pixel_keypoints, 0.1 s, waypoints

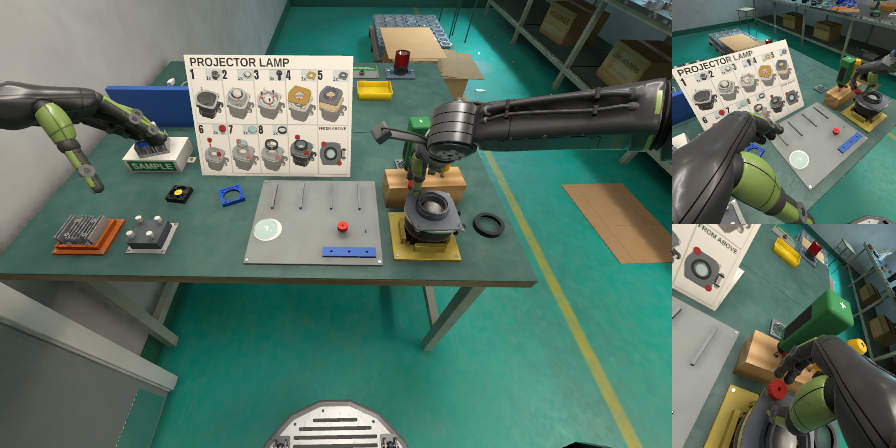R 170 -89 627, 0 63 77, 18 -76 62, 30, tips 15 25 124, 24 69 126, 7 69 125, -10 40 65, -22 39 59. L -298 -94 418, 54 67 51, -35 72 -60, 96, tips 15 12 123, 21 -106 124, 4 -106 125, -13 -107 122, -28 -104 102. Base. Head -1 51. Camera 553, 0 -63 -78

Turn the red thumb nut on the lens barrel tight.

R591366504579448508575427501t500500500i501500500m500500501r500500500l500500500 L207285499260439500322368501 B500500499 E497499
